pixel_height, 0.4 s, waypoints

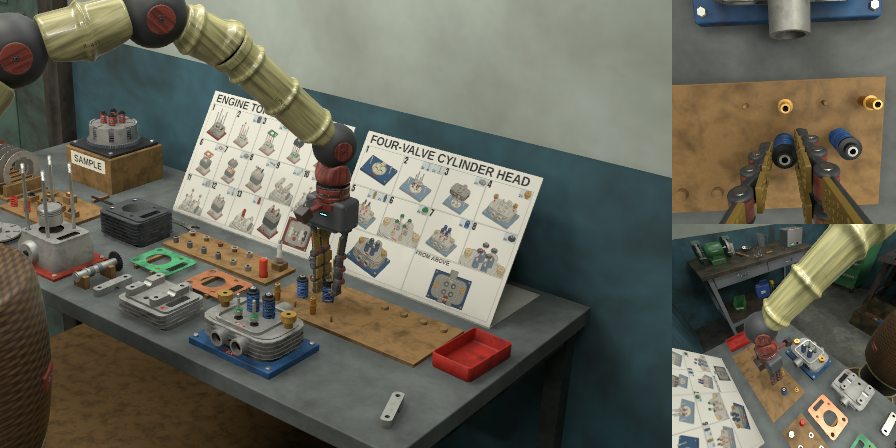R 11 870 1793, -1 100 0, -78 -1 62, 21. Base. Camera 929, 1 38 92, 100 -3 0

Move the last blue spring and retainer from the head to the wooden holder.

R328288046500500499479 B500500500
